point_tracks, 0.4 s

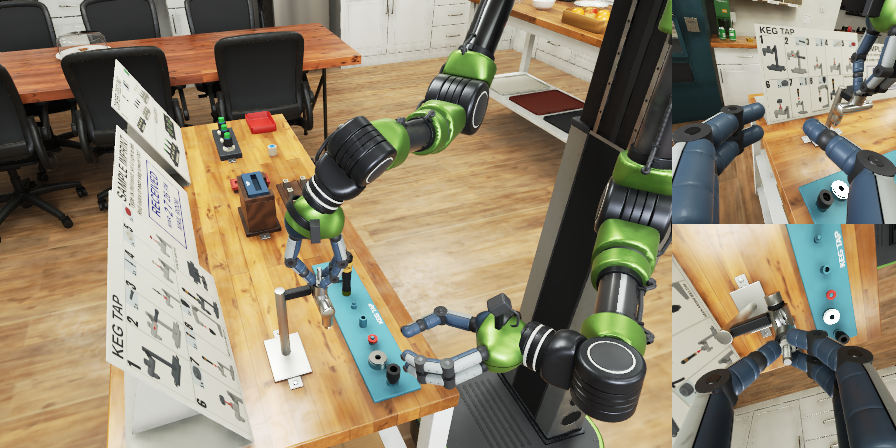R -30 86 815, 2 82 57, 100 -5 4, 4, tips 0 -11 146, 12 11 147, -12 10 147. L 107 168 682, -98 11 17, 7 -58 81, 36, tips 0 27 145, 12 -26 147, -12 -26 146. Base. Camera 735, -1 -82 -57
0: (313.5, 214.5, 0.747)
1: (309.4, 275.5, 0.815)
2: (324.1, 274.7, 0.816)
3: (0.000, -0.011, 0.146)
4: (0.012, 0.011, 0.147)
5: (-0.012, 0.010, 0.147)
10: (502.9, 338.4, 0.662)
11: (411.5, 329.5, 0.704)
12: (413.7, 361.0, 0.659)
13: (0.000, 0.027, 0.145)
14: (0.012, -0.026, 0.147)
15: (-0.012, -0.026, 0.146)
base: (0.000, 0.000, 0.000)

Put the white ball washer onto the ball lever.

0: (313.1, 214.0, 0.746)
1: (308.3, 275.1, 0.814)
2: (324.5, 274.2, 0.815)
3: (0.000, -0.013, 0.146)
4: (0.012, 0.013, 0.147)
5: (-0.012, 0.012, 0.147)
10: (502.7, 338.6, 0.661)
11: (411.3, 329.7, 0.704)
12: (413.5, 361.3, 0.659)
14: (0.012, -0.027, 0.146)
